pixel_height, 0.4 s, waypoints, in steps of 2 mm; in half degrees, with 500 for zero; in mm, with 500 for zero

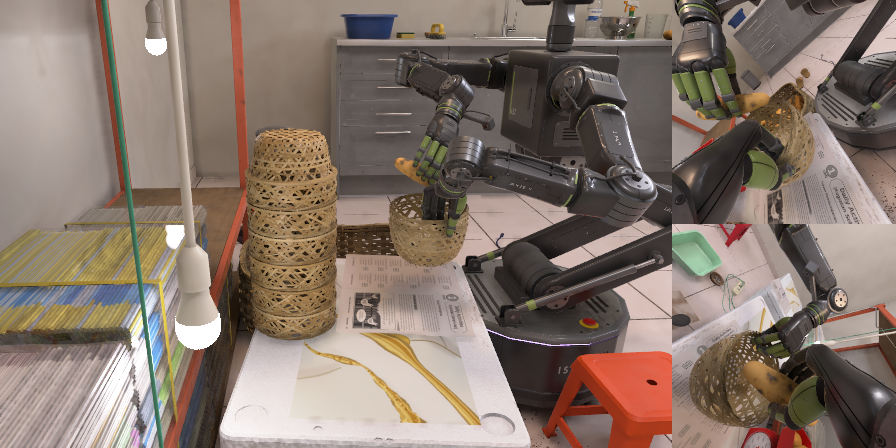R 209 321 1212, -48 88 -7, 3 -7 -100, 37, tips 16 19 125, 22 70 126, 4 72 125, -12 71 121, -28 67 109. L 241 409 1102, -1 99 11, 5 11 -99, 0, tips 16 -40 125, 22 -54 127, 4 -51 123, -13 -47 122, -27 -53 109. Camera 987, 0 34 94, 100 0 0

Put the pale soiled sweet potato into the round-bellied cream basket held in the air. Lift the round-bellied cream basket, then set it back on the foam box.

R427174333500500500486t502538487i498475492m500491498r500495499l500500500 L447227289501502500500t499463480i497526488m500506497r501504498l500501500
